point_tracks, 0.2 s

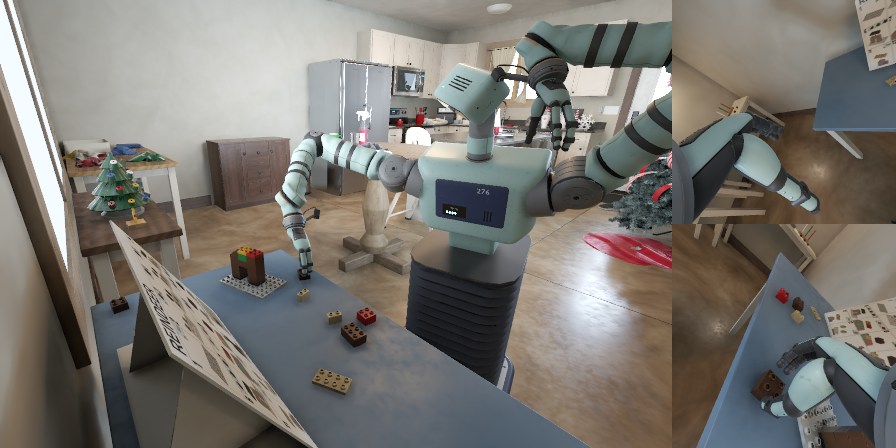R -89 124 891, 0 94 34, 29 33 -90, 42, tips 13 12 104, 20 66 105, 5 67 105. L 393 -156 600, 0 94 34, 2 -34 94, 81, tips 13 10 103, 18 -89 104, 3 -90 105. Base. Camera 1194, 0 -94 -34
0: (301.8, 227.1, 0.850)
1: (301.0, 262.2, 0.919)
2: (305.5, 272.1, 0.864)
3: (0.013, 0.012, 0.104)
4: (0.020, 0.066, 0.105)
5: (0.005, 0.067, 0.105)
10: (558.1, 70.6, 0.558)
11: (527.7, 138.2, 0.647)
12: (559.7, 143.5, 0.552)
13: (0.013, 0.010, 0.103)
14: (0.018, -0.089, 0.104)
15: (0.003, -0.090, 0.105)
base: (0.000, 0.000, 0.000)

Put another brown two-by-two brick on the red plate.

0: (301.3, 232.2, 0.856)
1: (300.8, 267.1, 0.922)
2: (304.8, 276.3, 0.872)
3: (0.013, 0.015, 0.104)
4: (0.020, 0.065, 0.105)
5: (0.005, 0.066, 0.105)
10: (557.9, 70.6, 0.558)
11: (527.4, 138.2, 0.647)
12: (559.4, 143.6, 0.552)
